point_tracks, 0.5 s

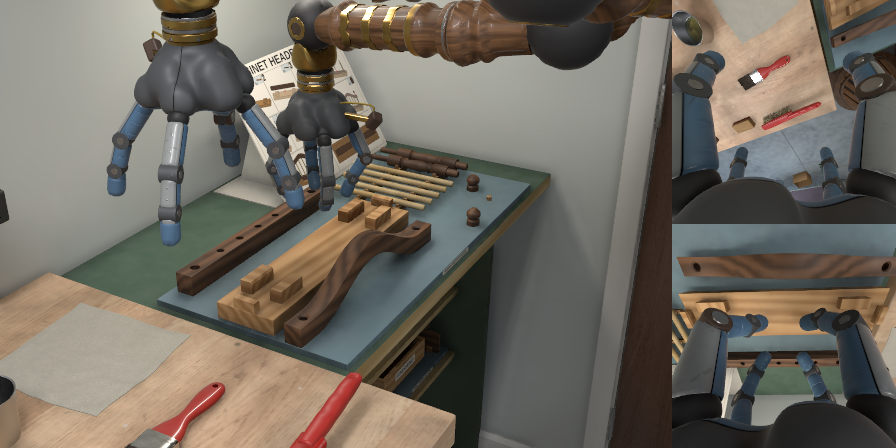R -28 -57 1503, 2 90 44, -98 11 -17, 68, tips 0 -44 179, 44 0 179, 0 44 179, -43 0 179. L -156 -41 1053, 2 90 44, 20 -44 88, 195, tips 0 110 179, 110 0 179, 0 -110 179, -110 0 179. Base. Camera 777, -1 -90 -44
0: (316.2, 122.0, 1.449)
1: (344.2, 186.6, 1.510)
2: (292.8, 192.2, 1.495)
3: (0.000, -0.044, 0.179)
4: (0.044, 0.000, 0.179)
5: (0.000, 0.044, 0.179)
6: (-0.043, 0.000, 0.179)
10: (194.3, 90.7, 1.000)
11: (230.2, 154.7, 1.148)
12: (170.4, 228.8, 0.959)
13: (0.000, 0.110, 0.179)
14: (0.110, 0.000, 0.179)
15: (0.000, -0.110, 0.179)
16: (-0.110, 0.000, 0.179)
base: (0.000, 0.000, 0.000)

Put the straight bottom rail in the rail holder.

0: (265.4, 108.3, 1.517)
1: (293.1, 170.8, 1.579)
2: (243.5, 175.8, 1.562)
4: (0.043, 0.000, 0.179)
5: (-0.001, 0.043, 0.179)
10: (194.5, 90.4, 1.000)
11: (230.5, 154.6, 1.148)
12: (170.7, 228.5, 0.959)
